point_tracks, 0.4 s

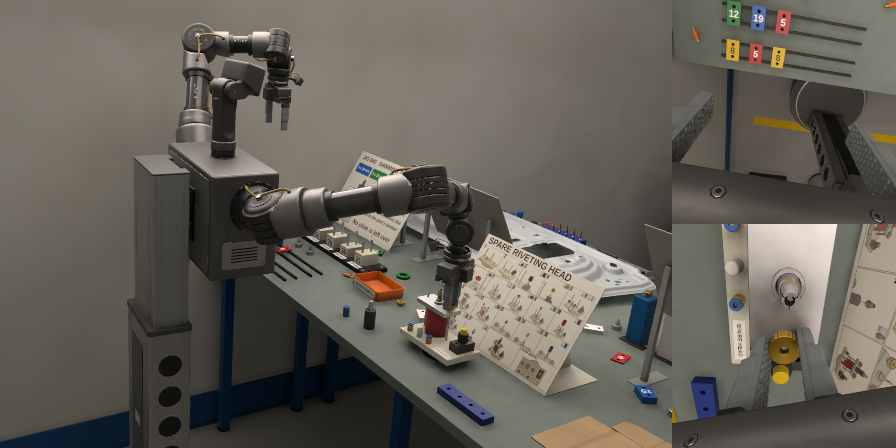R 299 209 2019, -8 94 32, 66 -20 73, 23. L -194 -329 2508, -7 95 32, 47 31 -82, 110. Base. Camera 961, 7 -95 -32
0: (455.5, 260.3, 1.981)
1: (445.1, 305.2, 2.004)
2: (454.1, 300.7, 2.035)
10: (277.1, 84.6, 2.470)
11: (283.7, 125.8, 2.455)
12: (267.2, 117.7, 2.562)
base: (0.000, 0.000, 0.000)

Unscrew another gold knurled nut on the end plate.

0: (455.7, 260.3, 1.979)
1: (444.9, 306.3, 1.996)
2: (454.7, 300.0, 2.039)
10: (277.1, 84.5, 2.470)
11: (283.7, 125.8, 2.454)
12: (267.2, 117.6, 2.561)
